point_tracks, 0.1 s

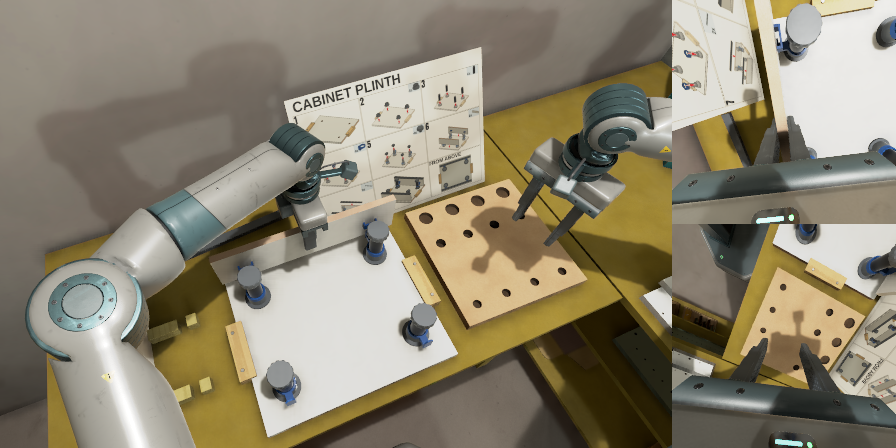R 367 3 751, 1 54 84, -63 -65 43, 60. L -57 31 836, 1 54 84, 37 78 -50, 14. Base. Camera 817, -1 -54 -84
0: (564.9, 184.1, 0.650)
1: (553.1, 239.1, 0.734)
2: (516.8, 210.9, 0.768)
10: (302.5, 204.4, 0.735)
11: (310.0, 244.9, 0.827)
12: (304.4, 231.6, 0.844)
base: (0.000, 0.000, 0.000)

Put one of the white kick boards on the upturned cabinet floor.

0: (564.9, 184.2, 0.650)
1: (553.2, 239.2, 0.734)
2: (516.9, 210.9, 0.768)
10: (303.5, 209.1, 0.747)
11: (309.7, 245.8, 0.843)
12: (306.4, 238.1, 0.854)
